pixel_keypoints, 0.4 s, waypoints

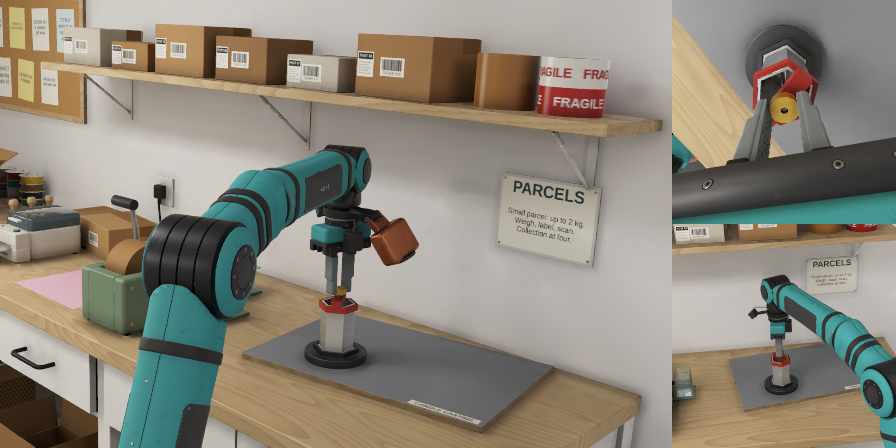R 5 117 1594, -4 98 22, 77 -11 63, 25. Camera 1471, 5 -98 -22

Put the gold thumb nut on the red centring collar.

R506499501488589511518592489
